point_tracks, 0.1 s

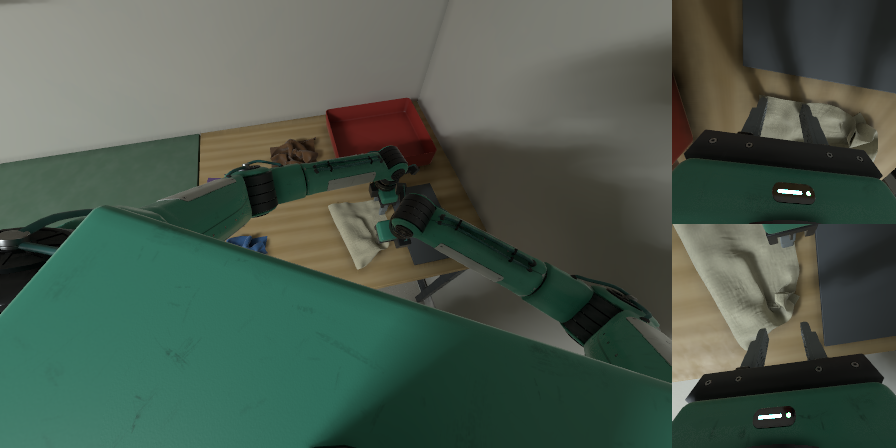R 155 39 755, -4 27 96, 98 -18 9, 46. L 148 -65 895, 0 47 88, 21 86 -46, 46. Base. Head 18 62. Camera 779, 0 -47 -88
0: (400.7, 225.5, 0.640)
1: (378.1, 238.8, 0.752)
2: (400.2, 234.6, 0.758)
10: (384.6, 182.3, 0.789)
11: (381.6, 212.0, 0.880)
12: (376.0, 195.9, 0.910)
base: (0.000, 0.000, 0.000)
head: (0.315, 1.082)

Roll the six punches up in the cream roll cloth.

0: (400.7, 225.5, 0.640)
1: (378.0, 238.8, 0.752)
2: (400.2, 234.6, 0.758)
10: (384.4, 182.6, 0.791)
11: (381.4, 212.3, 0.881)
12: (375.8, 196.2, 0.912)
head: (0.313, 1.083)
